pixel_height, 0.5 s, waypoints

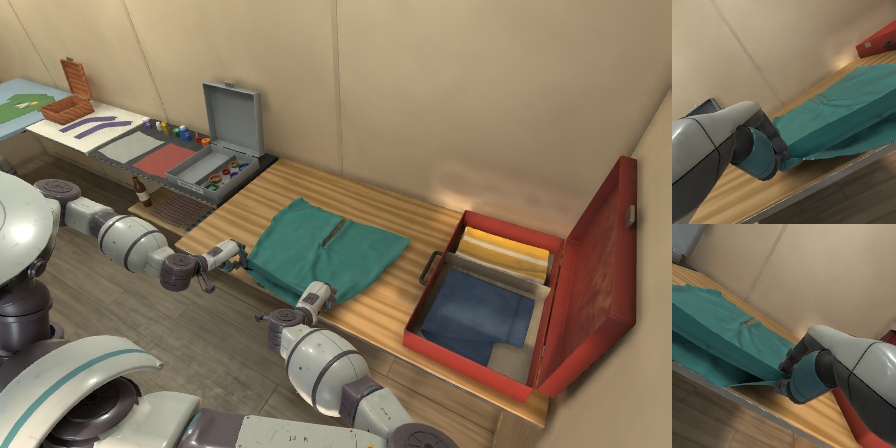R -78 943 666, 21 91 36, 46 -41 78, 0, tips 23 51 153, 32 68 155, 7 65 153. L -362 937 836, 22 91 36, -47 42 -78, 0, tips 10 -59 148, 28 -61 152, 5 -74 156. Base. Camera 1006, -3 67 74, 100 4 0

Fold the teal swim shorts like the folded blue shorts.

R320312047499500501500t503534483i497475488m500492495 L238270053499499501500t514475488i501517491m502517492 B500500500
